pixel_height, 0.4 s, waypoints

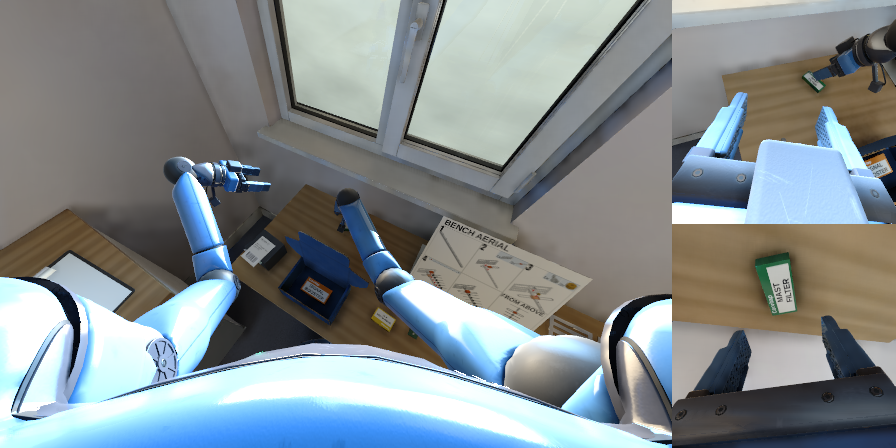R 49 771 566, 4 91 42, -99 0 10, 74. L -251 541 535, 69 57 45, 55 0 -84, 74. Base. Camera 874, 0 83 55, 100 0 0

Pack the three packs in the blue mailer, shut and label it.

R346221023500500500500 L260178333 B500500500
